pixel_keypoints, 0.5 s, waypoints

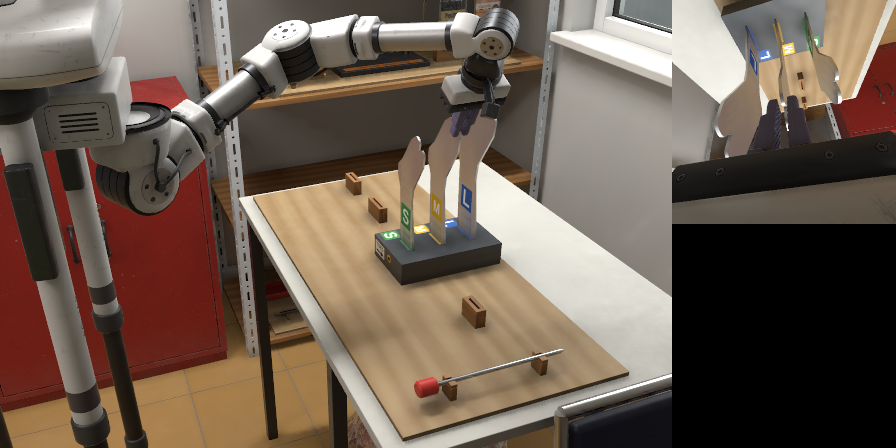R 232 -179 1382, -13 58 80, -94 18 -28, 10. Base. Camera 827, -3 -88 -47

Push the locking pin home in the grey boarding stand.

R648346452658412455618414462 B500500500
